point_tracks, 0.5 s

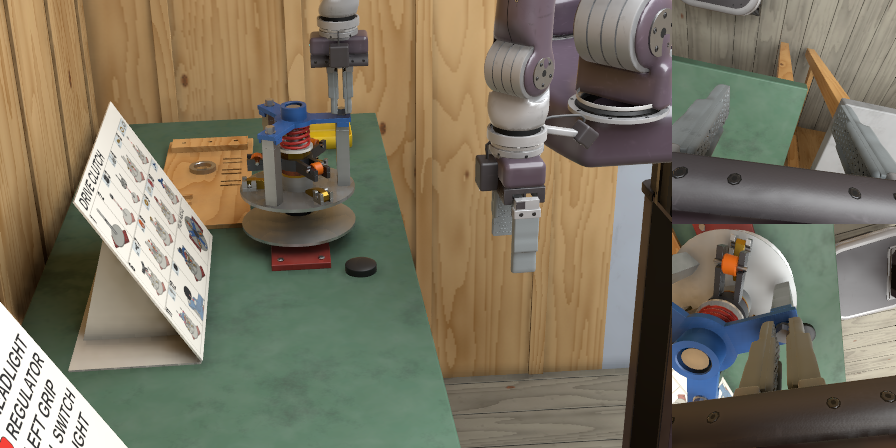R 9 -202 1893, 4 91 42, 100 -3 -2, 12. L 217 24 1374, 3 91 42, 9 42 -91, 94. Base. Camera 856, -3 -91 -42
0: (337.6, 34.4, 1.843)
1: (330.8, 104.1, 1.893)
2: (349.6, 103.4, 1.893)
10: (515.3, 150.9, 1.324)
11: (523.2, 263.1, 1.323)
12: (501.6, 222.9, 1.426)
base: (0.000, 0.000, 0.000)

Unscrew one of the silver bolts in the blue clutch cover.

0: (337.6, 34.2, 1.843)
1: (337.6, 105.4, 1.885)
2: (342.8, 101.8, 1.901)
10: (515.4, 150.8, 1.324)
11: (523.2, 262.9, 1.323)
12: (501.6, 222.9, 1.426)
